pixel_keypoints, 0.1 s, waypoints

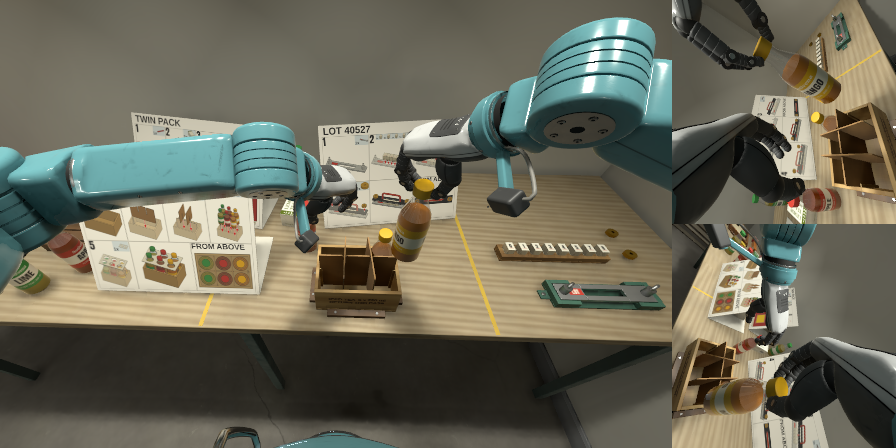R 134 -58 420, 16 45 88, -75 -52 41, 23, tips 15 26 125, 24 65 125, 6 63 126. L -15 -24 506, -16 42 89, -78 50 -37, 42, tips 15 -18 124, 24 -75 125, 6 -75 125. Base. Head 0 48. Camera 647, 0 -67 -74

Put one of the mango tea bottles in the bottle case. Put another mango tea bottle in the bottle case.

R565400616570478596555465580t501513496i498492498m500496499 L413400355402485380439457391t500500500i500500500m500500500 B500500500 E495501
